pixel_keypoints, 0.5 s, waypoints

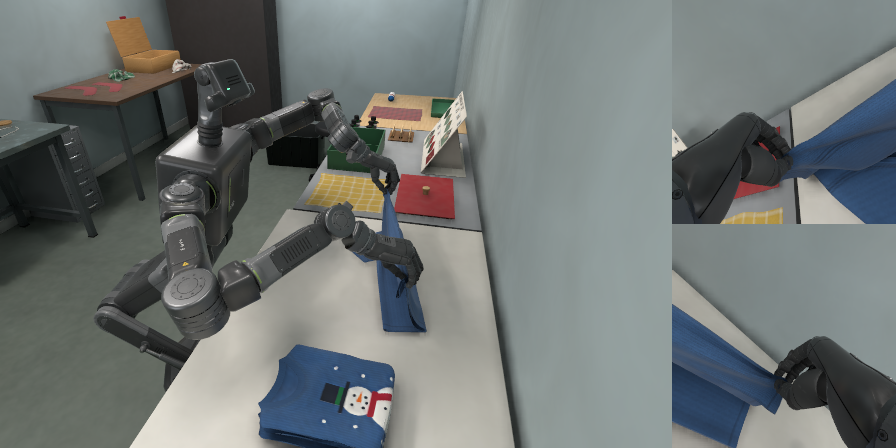R 157 121 917, 32 81 50, 95 -26 -18, 0, tips 17 45 122, 23 59 126, 4 57 125, -12 52 122, -27 53 109. L 160 -105 1279, 19 83 52, -98 15 10, 0, tips 16 -44 122, 19 -59 125, 4 -57 125, -12 -53 122, -28 -54 109. Base. Camera 747, 1 -85 -53

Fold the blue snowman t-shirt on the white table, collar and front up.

R535533519550593517558589516t502525487i497481492m501491495r500499500l500500500 L534410512537461512542460512t503476487i501519492m501508497r500500500l500500500
